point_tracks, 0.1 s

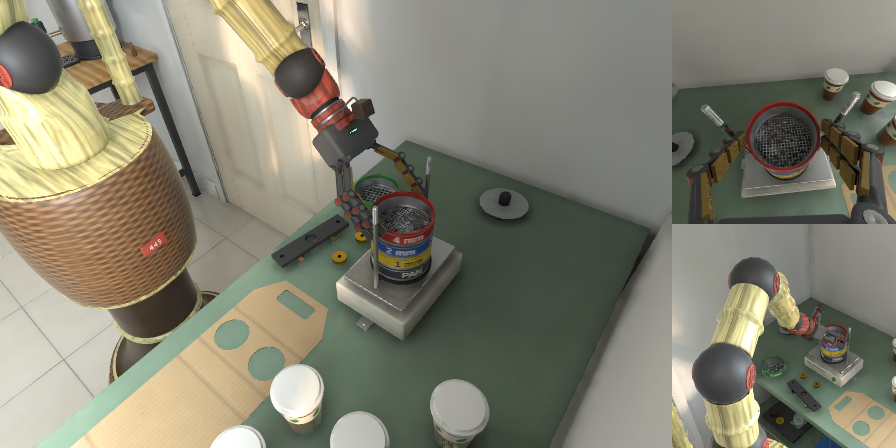R 103 -19 722, 58 81 7, -69 54 -49, 110. Base. Camera 675, -7 -72 -69
0: (355.4, 152.1, 0.714)
1: (420.7, 191.9, 0.754)
2: (372.1, 233.2, 0.690)
base: (0.000, 0.000, 0.000)

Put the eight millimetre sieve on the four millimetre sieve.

0: (345.1, 137.5, 0.714)
1: (412.4, 176.9, 0.756)
2: (359.8, 219.5, 0.688)
